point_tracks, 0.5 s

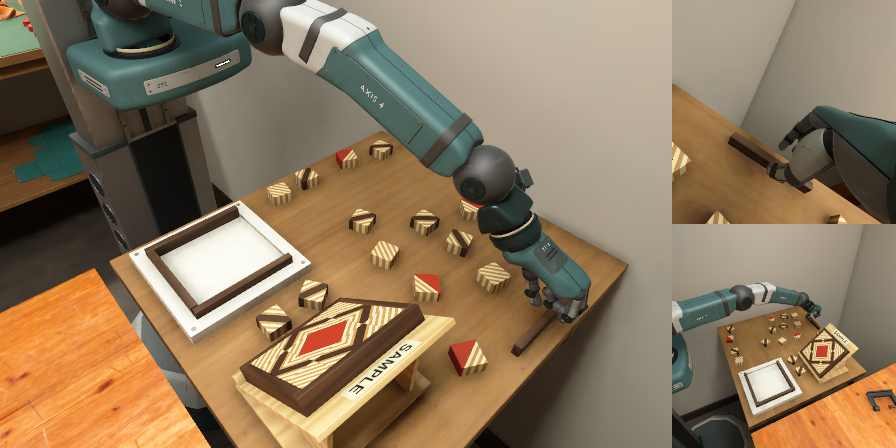R 311 121 661, 18 68 71, 66 46 -60, 14, tips 15 27 124, 15 67 125, 6 44 74. Base. Camera 575, 0 -75 -67
0: (563.3, 254.6, 0.576)
1: (538.1, 299.8, 0.671)
2: (559.9, 312.9, 0.651)
3: (0.015, 0.027, 0.124)
4: (0.015, 0.067, 0.125)
5: (0.006, 0.044, 0.074)
base: (0.000, 0.000, 0.000)

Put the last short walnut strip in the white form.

0: (557.5, 266.2, 0.590)
1: (533.6, 309.1, 0.685)
2: (555.0, 322.2, 0.665)
3: (0.016, 0.028, 0.124)
4: (0.015, 0.068, 0.125)
